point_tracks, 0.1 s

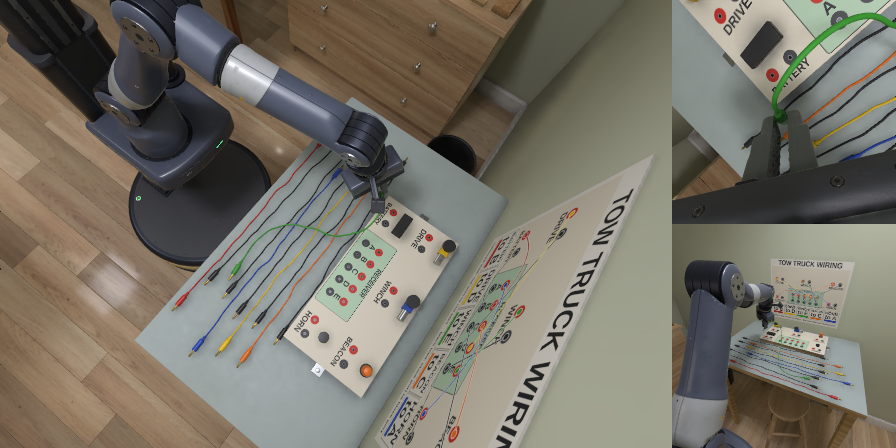R 94 -73 764, 25 27 93, -87 48 9, 10. Base. Camera 831, 7 -31 -95
0: (369.7, 166.3, 0.653)
1: (384.4, 186.1, 0.763)
2: (372.1, 192.9, 0.766)
base: (0.000, 0.000, 0.000)

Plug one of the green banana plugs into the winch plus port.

0: (369.0, 183.3, 0.646)
1: (383.6, 208.4, 0.751)
2: (376.3, 214.1, 0.751)
